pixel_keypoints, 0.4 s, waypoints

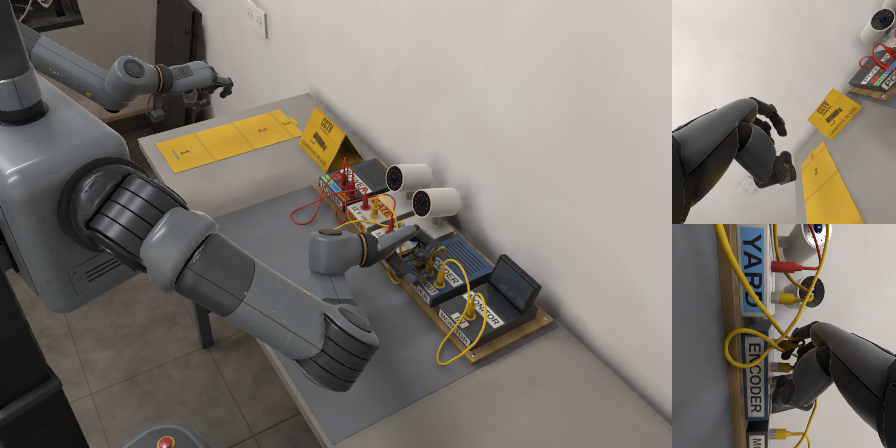R 188 85 1230, 80 58 13, 49 -77 42, 13, tips 18 27 108, 26 68 109, 6 44 75, -13 41 67. L -274 -286 1445, 29 30 91, -81 58 7, 12, tips 18 -26 107, 26 -66 109, 6 -44 75, -13 -41 66. Base. Camera 927, 1 -76 -65

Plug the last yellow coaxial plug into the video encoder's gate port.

R543497491589559492594542490t500500500i500498500m500500500r500500500 L354272500t500500500i500500500m500500501r500500500 B500500500
